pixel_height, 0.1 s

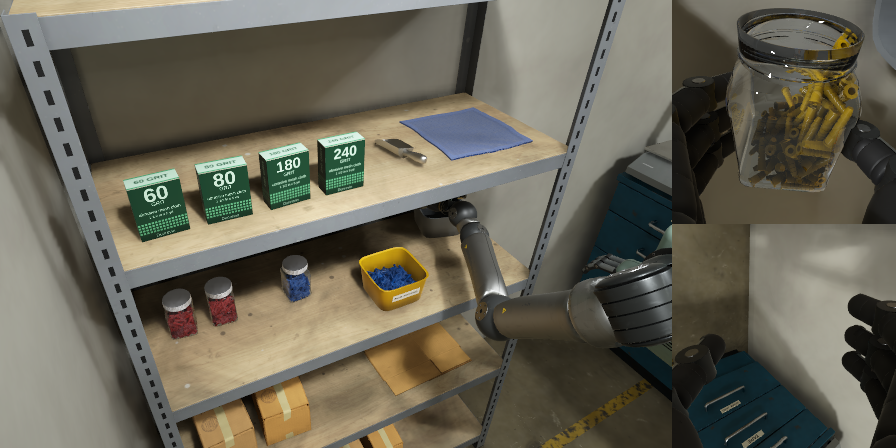R 750 929 1013, -29 75 59, -49 -65 58, 86, tips 0 -53 145, 23 51 146, 0 52 147, -23 52 147. L 257 772 1307, -38 10 92, -14 98 -16, 62, tips 0 44 145, 23 -36 147, 0 -36 147, -23 -36 147. Camera 957, 0 58 81, 100 0 0

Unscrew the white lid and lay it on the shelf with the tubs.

R601282028500500500499t500500500i500500500r500500500 L419181185494501515485t500475496i500514498m500514498r500514498
